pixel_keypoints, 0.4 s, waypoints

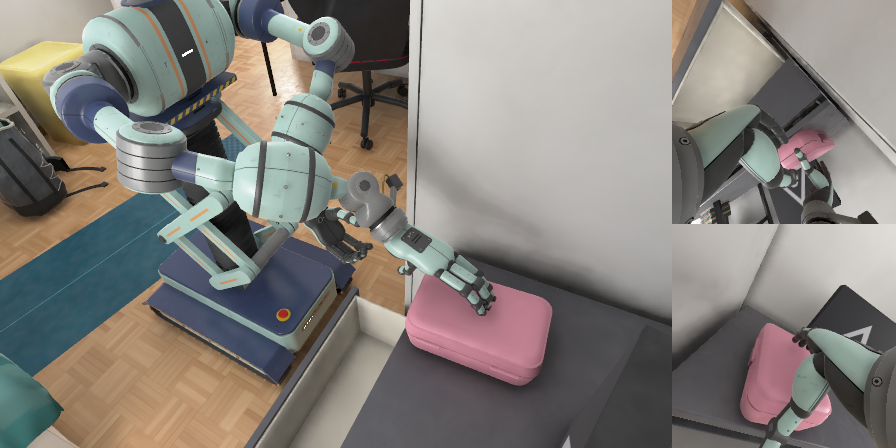R 182 110 718, 33 77 55, 69 19 -70, 96, tips 15 -36 106, 21 130 107, 4 131 108, -12 131 104. L 48 22 821, 62 18 -76, -33 -82 -47, 43, tips 15 -18 124, 21 -76 126, 4 -76 125, -12 -77 122. Camera 1385, -10 -71 -70

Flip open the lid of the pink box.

R596520538582587528640615531t500500500i500500500m500500500r499500500 L486499500518494499528537502t500500500i500501499m500500500r500500500
